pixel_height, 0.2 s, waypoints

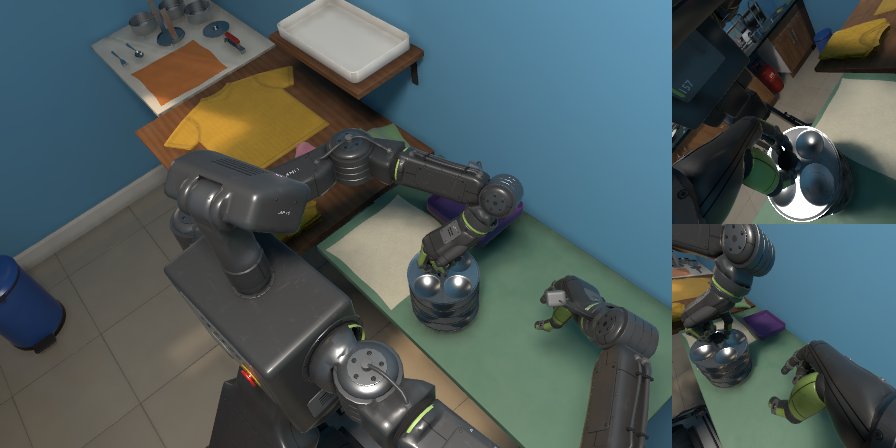R 205 956 519, -47 86 18, 36 0 93, 23, tips 15 20 124, 15 74 126, 6 43 74, -10 40 66, -21 39 59. L 42 1001 673, -2 100 1, 99 1 17, 25, tips 15 -27 124, 25 -66 126, 6 -68 126, -10 -43 56, -22 -42 51. Base. Camera 1182, -14 77 62, 98 18 0

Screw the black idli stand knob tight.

R543310226500500500499t500500500i500500500m500500499r500500500l500501499 L442262182500491499507t500505500i500496500m500496500r500500500l500500500 B500500500
